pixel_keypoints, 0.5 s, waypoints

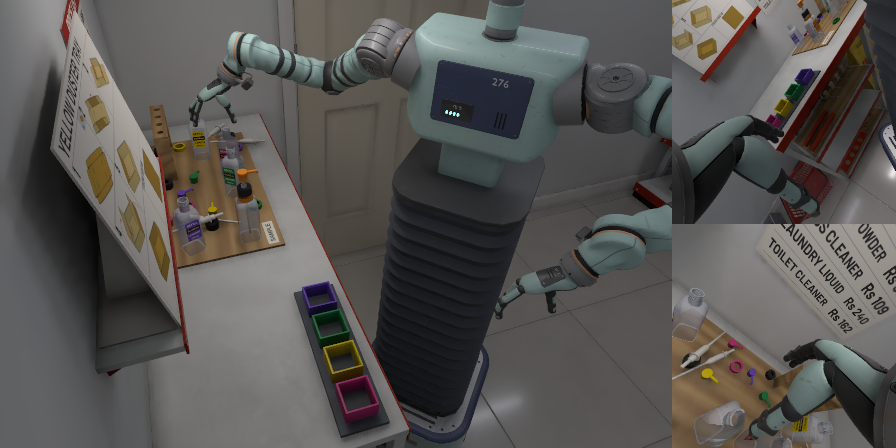R -314 -266 1270, -1 76 65, -99 10 -13, 81, tips 13 -9 103, 18 88 104, 3 89 105. L 346 156 896, -1 76 65, 100 -2 5, 81, tips 13 10 103, 18 -89 104, 3 -90 105. Base. Camera 879, 1 -76 -65

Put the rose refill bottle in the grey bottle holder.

R382287598405351582372343604t500500500m500500500 L706557501714625500660627501 B500500500
